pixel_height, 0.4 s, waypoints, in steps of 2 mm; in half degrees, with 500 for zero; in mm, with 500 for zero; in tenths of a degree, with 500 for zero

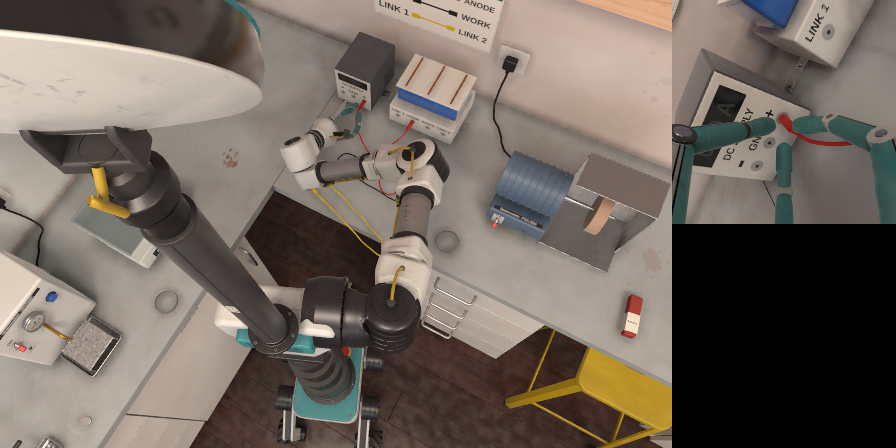R -52 1307 910, 51 44 74, -26 90 -36, 18, tips 0 -15 200, 14 8 199, -13 8 200. Base. Camera 2282, -8 92 38, 100 8 0

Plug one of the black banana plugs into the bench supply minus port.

R370131490493553507501t500499499i500500500m500500500 B500499500
